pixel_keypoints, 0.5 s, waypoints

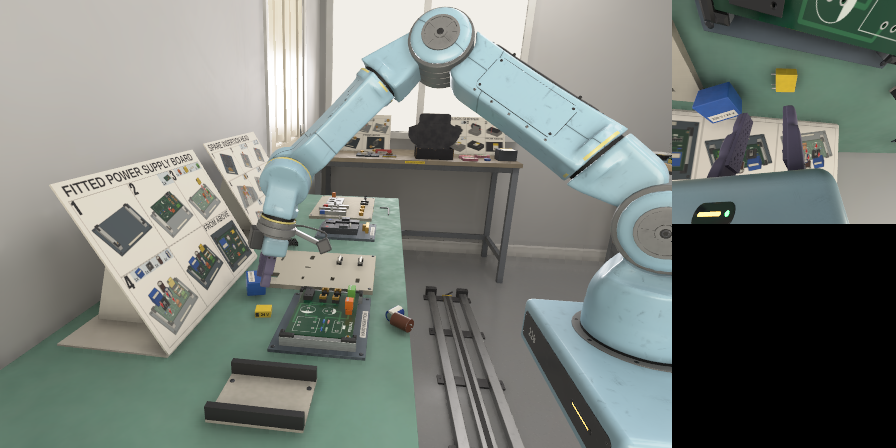R -129 100 754, -24 95 22, 31 29 -91, 37. Camera 383, 2 -96 -29

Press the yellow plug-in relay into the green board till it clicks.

R444505464434578497416596500
